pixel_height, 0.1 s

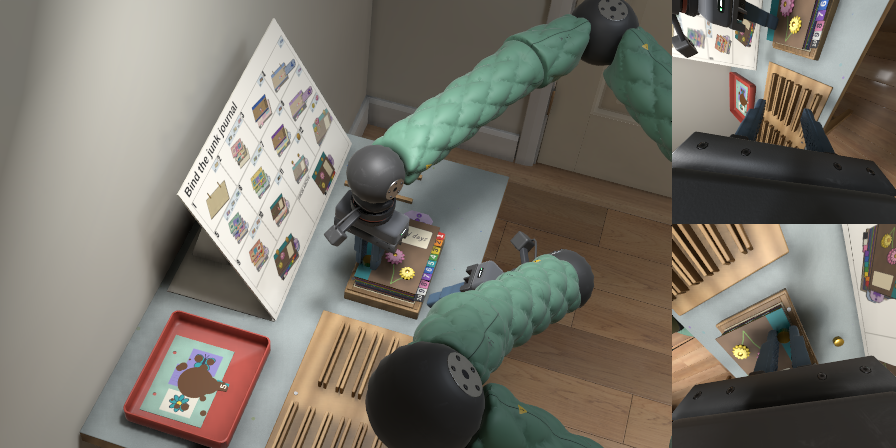R 96 1465 1118, 0 100 0, -85 0 52, 16. L 209 1392 962, -67 71 23, 67 71 -23, 50. Base. Camera 1524, 2 78 63, 100 -3 0

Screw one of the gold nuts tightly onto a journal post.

R367257058500500500515 L447311132
